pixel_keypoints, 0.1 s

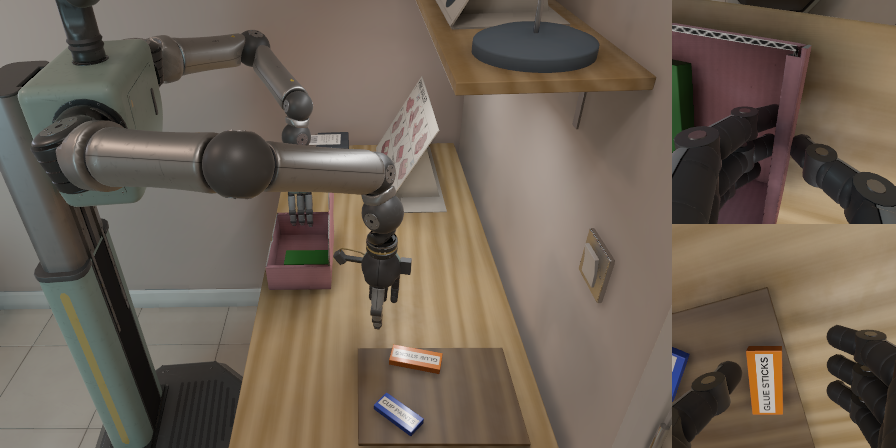R 92 172 1124, 3 83 56, 21 -55 81, 62, tips 0 -40 145, 23 39 147, 0 39 147, -23 39 147. L -94 -16 1520, 4 91 42, -3 -42 91, 5, tips 0 12 145, 23 -9 147, 0 -11 146, -23 -24 146. Base. Camera 903, -4 -82 -57

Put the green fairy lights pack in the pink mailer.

R567571478561663477569619481t500500500i500501501m500500500r500500500 L463429500466488497465492502t500493497i500506498m500506497r500500500 B500500500
